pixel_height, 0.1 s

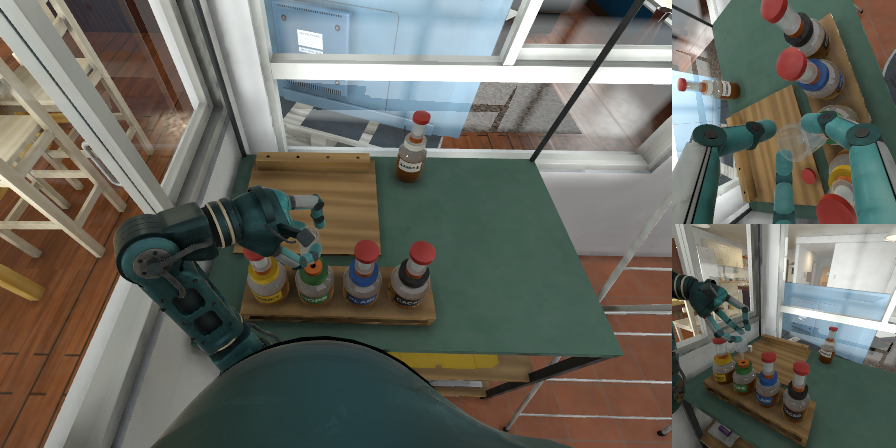R -41 447 297, 55 76 35, -64 65 -41, 32, tips 0 -18 150, 24 14 152, -24 14 152. Base. Head -8 55. Camera 729, 0 82 57, 100 0 0

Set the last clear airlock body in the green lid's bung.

R312233275500500500485t500500500i489494496m511494496 B500500500 E501500
